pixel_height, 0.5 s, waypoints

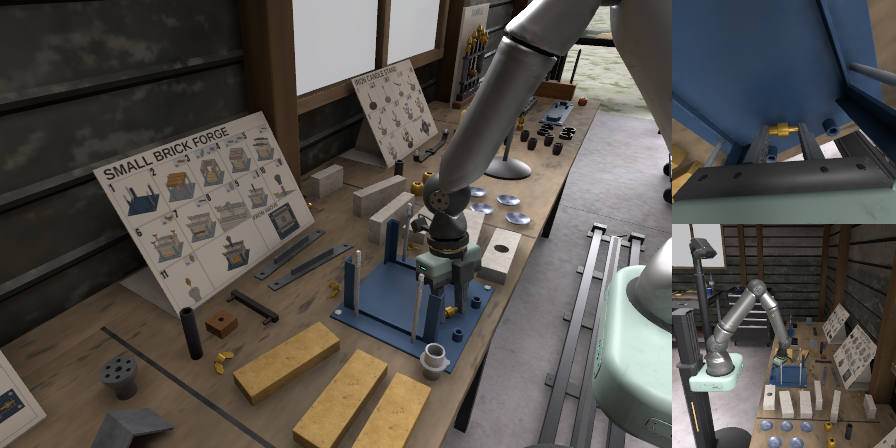R 209 533 574, 12 97 -19, 87 -1 49, 39. Base. Camera 556, 0 52 86, 100 0 0

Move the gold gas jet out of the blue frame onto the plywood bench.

R450300043501500499490
